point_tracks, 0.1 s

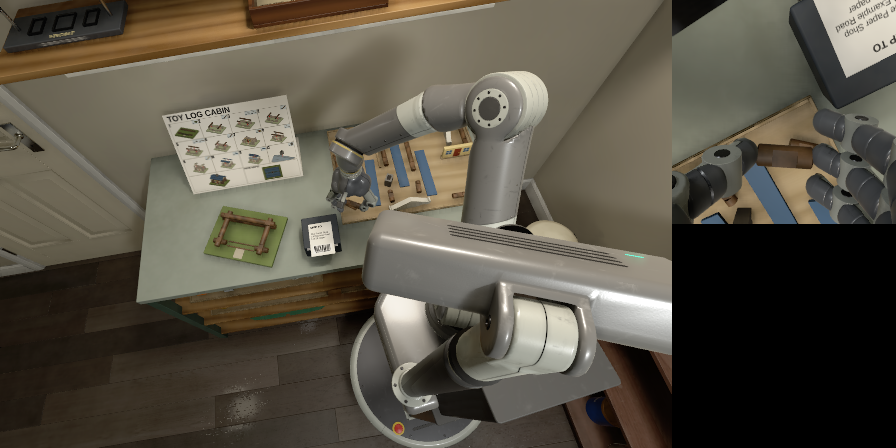R 55 -67 1149, 8 45 89, -92 -32 24, 43, tips 0 -33 176, 30 31 178, 0 33 178, -30 31 178. Base. Camera 1137, -7 -45 -89
0: (350.8, 181.0, 1.043)
1: (361.5, 205.0, 1.142)
2: (343.2, 199.0, 1.157)
3: (0.000, -0.033, 0.176)
4: (0.030, 0.031, 0.178)
5: (0.000, 0.033, 0.178)
6: (-0.030, 0.031, 0.178)
base: (0.000, 0.000, 0.000)

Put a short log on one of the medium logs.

0: (328.7, 188.2, 1.037)
1: (339.2, 210.6, 1.139)
2: (325.2, 206.5, 1.149)
3: (0.000, -0.030, 0.176)
5: (0.000, 0.029, 0.177)
